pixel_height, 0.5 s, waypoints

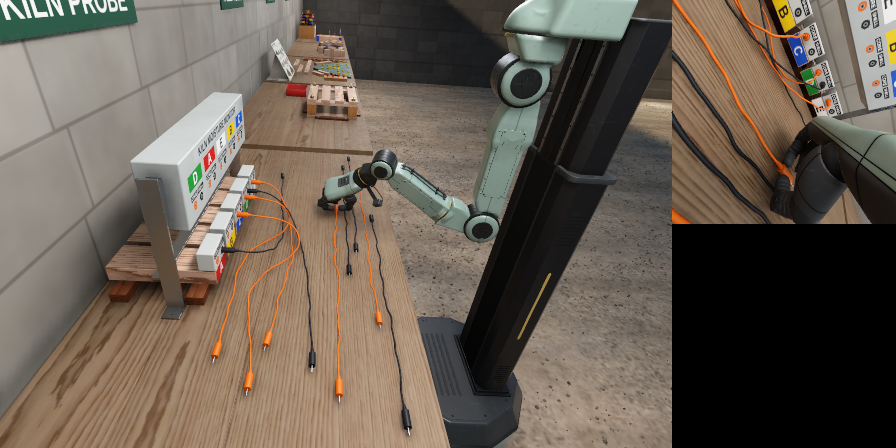R 39 620 1082, -2 87 49, -100 -1 -2, 4, tips 22 39 129, 24 73 130, 8 52 90, -13 48 80. Base. Camera 622, 3 53 85, 100 -6 0

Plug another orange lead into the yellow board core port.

R335209000500500499496t501505498i501493499m500500499r500500500 B500500500
